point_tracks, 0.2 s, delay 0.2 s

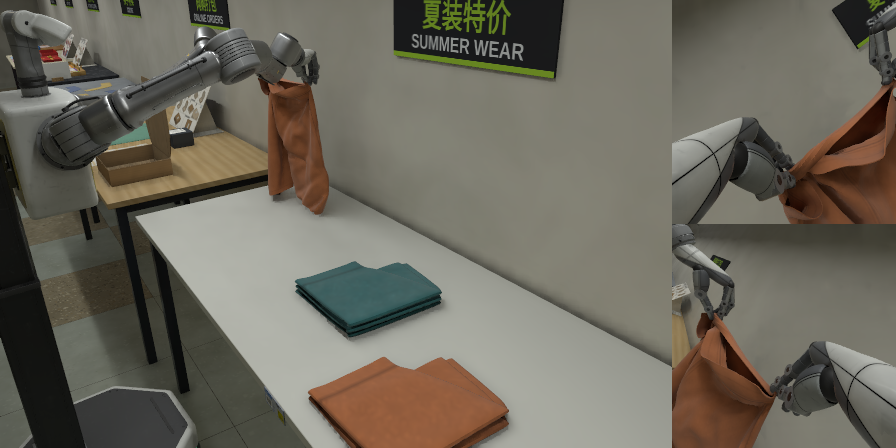R -92 -460 1843, 20 61 77, 26 -79 55, 0, tips 21 60 129, 31 62 138, 5 46 130, -11 49 129. L -253 -541 2049, 50 71 50, -79 61 -7, 0, tips 17 -42 134, 26 -58 137, 6 -57 135, -11 -51 132. Base. Camera 1587, -4 -92 -40
0: (297.2, 49.1, 1.751)
1: (305.6, 82.4, 1.838)
2: (307.4, 78.4, 1.849)
3: (0.021, 0.060, 0.129)
4: (0.031, 0.062, 0.138)
5: (0.005, 0.046, 0.130)
6: (-0.011, 0.049, 0.129)
10: (245.2, 43.1, 1.990)
11: (262.3, 73.7, 2.048)
12: (266.7, 70.5, 2.050)
13: (0.017, -0.042, 0.134)
14: (0.026, -0.058, 0.137)
15: (0.006, -0.057, 0.135)
16: (-0.011, -0.051, 0.132)
base: (0.000, 0.000, 0.000)

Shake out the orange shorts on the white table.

0: (294.7, 73.7, 1.766)
1: (302.7, 106.1, 1.850)
2: (304.6, 102.1, 1.862)
3: (0.022, 0.079, 0.117)
4: (0.019, 0.031, 0.125)
5: (0.005, 0.045, 0.130)
10: (243.4, 64.8, 2.003)
11: (259.6, 95.0, 2.062)
12: (264.1, 91.9, 2.064)
13: (0.022, -0.079, 0.115)
14: (0.019, -0.032, 0.125)
15: (0.005, -0.045, 0.130)
16: (-0.011, -0.052, 0.132)
